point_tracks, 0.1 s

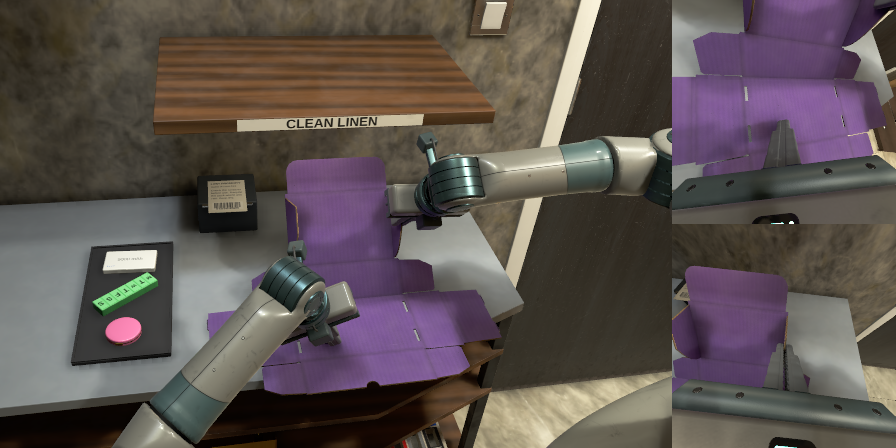R 117 -10 1192, -22 19 96, 97 -2 23, 4. L -5 192 1108, 21 40 89, 93 -36 -5, 0. Base. Camera 827, 6 -81 -59
0: (421.6, 202.9, 1.078)
1: (392.5, 217.4, 1.190)
2: (405.0, 217.2, 1.195)
10: (315.6, 316.3, 1.001)
11: (337.4, 333.8, 1.108)
12: (326.5, 337.8, 1.109)
base: (0.000, 0.000, 0.000)

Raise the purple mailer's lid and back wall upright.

0: (432.2, 217.3, 1.028)
1: (400.1, 232.1, 1.139)
2: (413.7, 231.8, 1.145)
10: (315.6, 318.2, 1.006)
11: (337.2, 335.6, 1.112)
12: (326.3, 339.6, 1.113)
